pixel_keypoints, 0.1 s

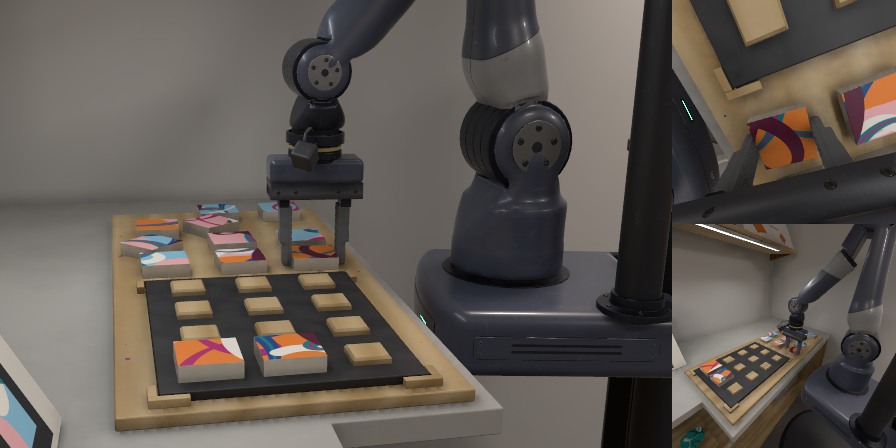R -28 37 1121, -2 97 25, -98 2 -18, 54. Camera 338, 2 -97 -25

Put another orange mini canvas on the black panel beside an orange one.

R478395499503538499450540500
